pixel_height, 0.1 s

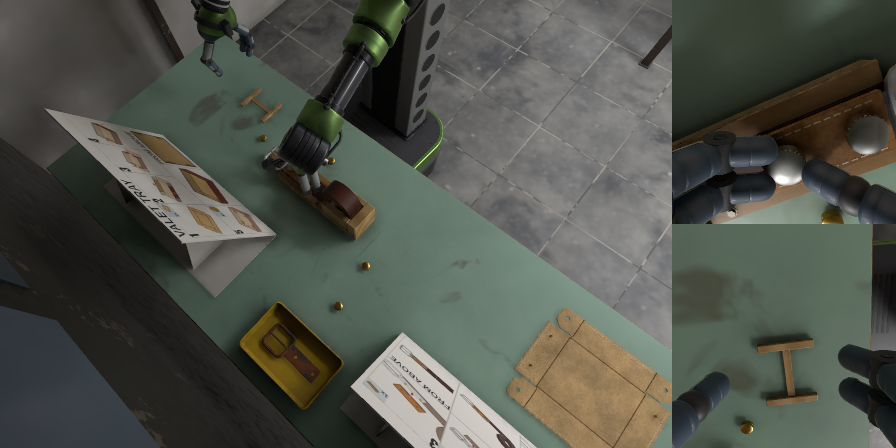R -296 775 754, 1 100 2, 69 -2 73, 69, tips 0 -43 145, 12 42 146, -12 42 146. L -118 869 473, 0 100 -3, -31 3 95, 13, tips 0 19 129, 12 -12 131, -12 -12 131. Base. Camera 903, -6 92 38, 100 6 0

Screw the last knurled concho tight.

R231059128500500500501t500500500i500500500m500500500 L306178034501581499487t500496498i500504498m500504498 B500500500
